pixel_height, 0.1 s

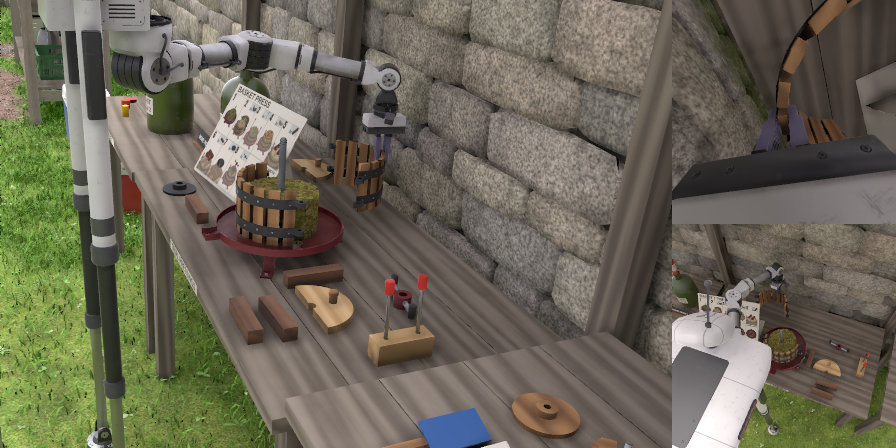R 171 635 1965, 0 100 -1, -95 0 -30, 13. Base. Camera 794, 3 40 92, 100 -7 0

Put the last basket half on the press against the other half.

R378152184500498501487 B500500500
